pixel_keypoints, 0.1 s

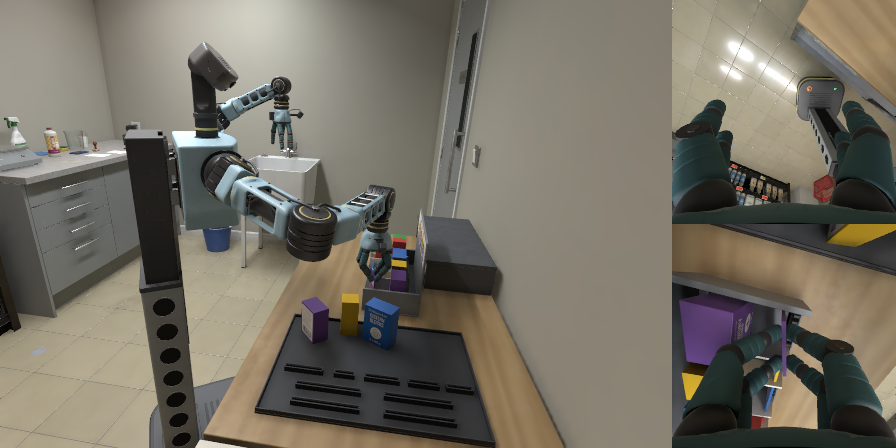R 104 141 1036, -5 94 32, -99 -2 -11, 0, tips 18 -7 131, 19 8 131, -19 8 131, -19 -7 131. L -222 -329 1500, -4 94 34, 42 33 -84, 112, tips 19 66 131, 19 -66 131, -19 -66 131, -19 66 131. Base. Camera 1431, 4 -94 -34

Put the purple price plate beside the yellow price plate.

R537520504537579502530578506t500508497i500487493m500488495r500512495 L445333500 B500500500
